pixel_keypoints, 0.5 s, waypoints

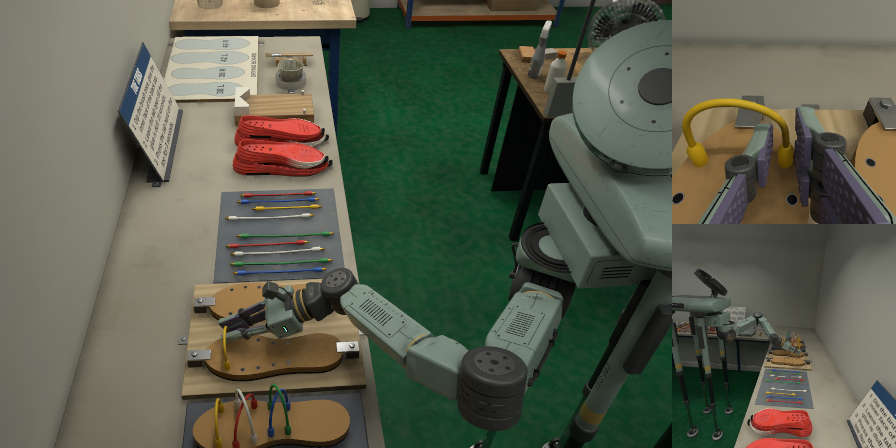R -211 215 1200, -92 35 20, -9 -67 74, 17. Base. Camera 1027, 3 -75 -66

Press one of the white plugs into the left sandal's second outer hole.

R452624495400669497401643501 B500500500
